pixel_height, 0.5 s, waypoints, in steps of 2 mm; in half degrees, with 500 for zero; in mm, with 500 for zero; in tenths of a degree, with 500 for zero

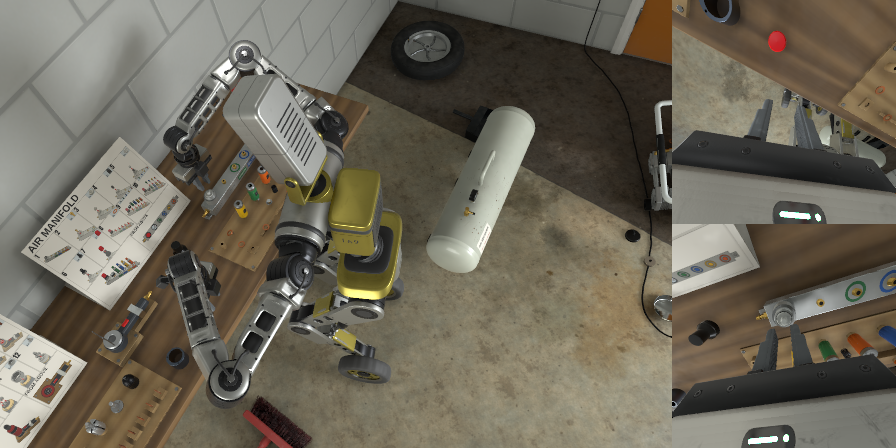R -561 1305 926, 0 100 0, 52 0 86, 19. L -476 1277 532, 0 100 0, 20 0 98, 32. Base. Camera 2234, -10 86 50, 99 12 0

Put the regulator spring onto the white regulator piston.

R202182464 B499500450
